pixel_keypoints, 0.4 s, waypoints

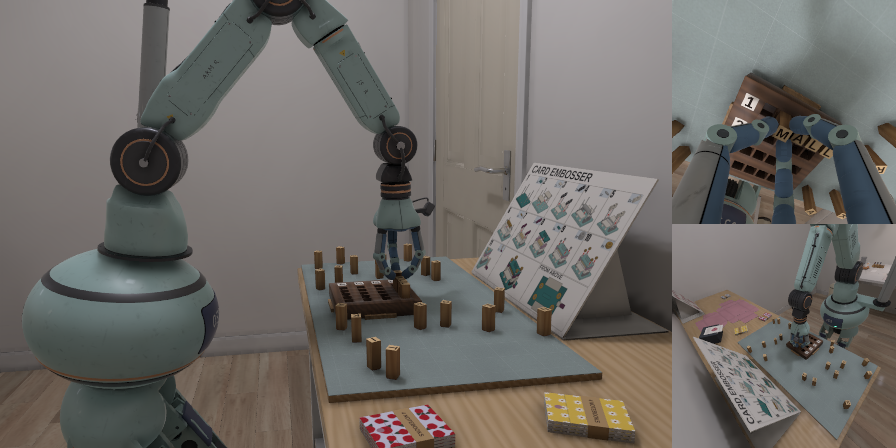R 124 95 1075, 5 98 19, 11 18 -98, 16, tips 0 -16 146, 14 7 146, -14 8 146. Base. Camera 364, -3 -98 -18

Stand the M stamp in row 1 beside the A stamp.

R559486501559571494561575508t500502499i496498498m504498498 B500500500
